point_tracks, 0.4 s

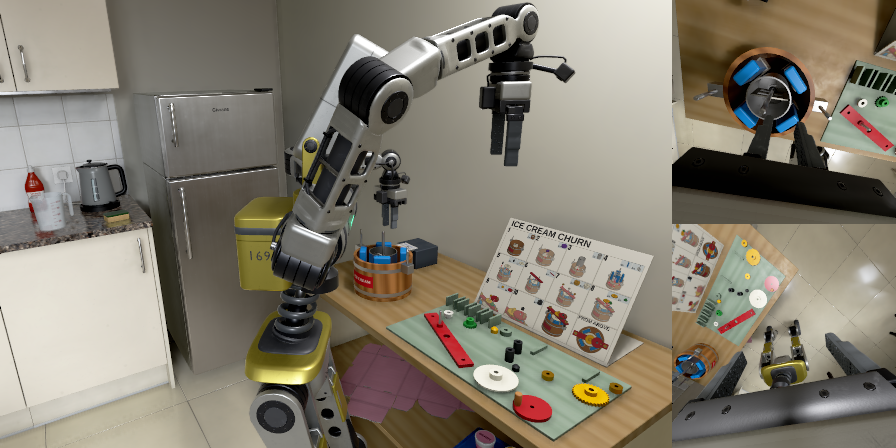R 294 -125 825, 2 95 30, -13 30 -95, 110. L 176 -2 1538, 3 95 30, 55 24 -80, 30. Base. Camera 712, -2 -95 -30
0: (508.2, 80.8, 0.789)
1: (495.1, 146.6, 0.887)
2: (510.8, 158.5, 0.764)
10: (389.1, 186.6, 1.502)
11: (393.7, 224.3, 1.518)
12: (383.9, 220.7, 1.558)
base: (0.000, 0.000, 0.000)

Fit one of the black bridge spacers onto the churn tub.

0: (508.4, 81.0, 0.789)
1: (495.2, 146.7, 0.887)
2: (510.9, 158.6, 0.764)
10: (409.5, 196.9, 1.438)
11: (412.5, 236.3, 1.452)
12: (404.2, 231.7, 1.496)
